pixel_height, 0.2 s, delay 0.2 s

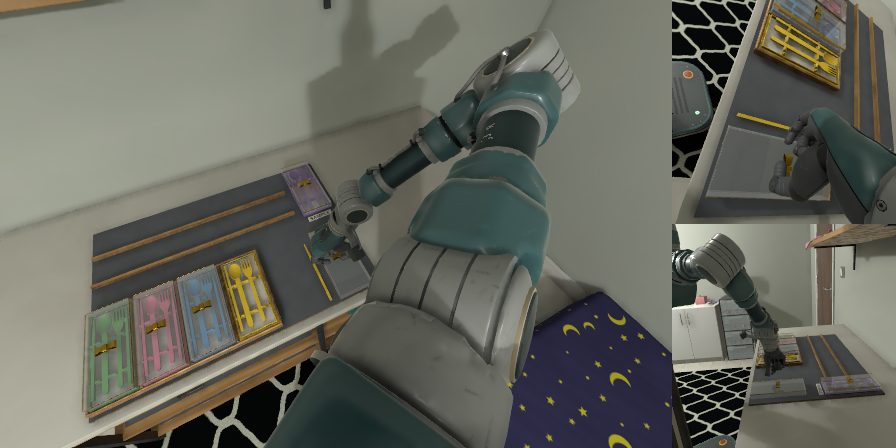R 1 652 335, 31 95 3, -94 31 -11, 15, tips 17 26 106, 17 68 108, 7 44 74, -10 40 66, -21 39 59. Base. Head -56 55. Camera 715, 0 82 57, 100 0 0

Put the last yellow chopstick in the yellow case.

R336260061500500500506t499495500i499506500m500500500r500500500l500500500 B500500500 E501500
